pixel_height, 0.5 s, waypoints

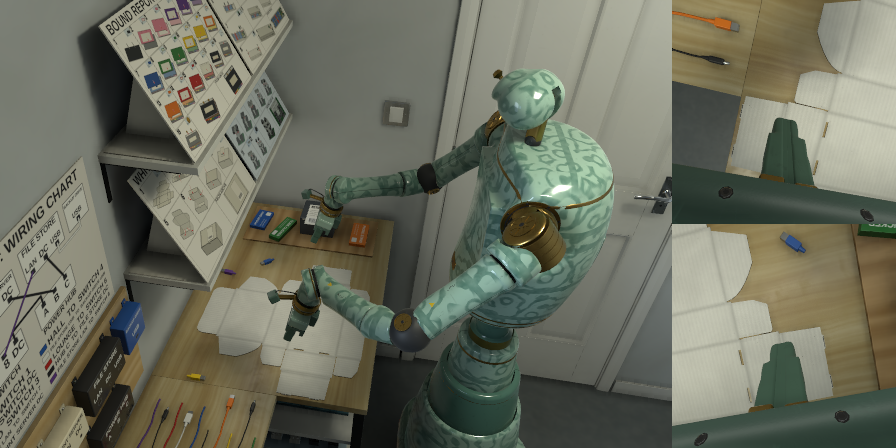R -8 1209 1503, -33 94 5, 15 0 99, 0. L -66 1214 1100, -32 95 4, 14 1 99, 0. Base. Camera 1375, 3 61 79, 100 -5 0

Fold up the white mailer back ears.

R313261069500500500501 L288359064500500500500 B500500500
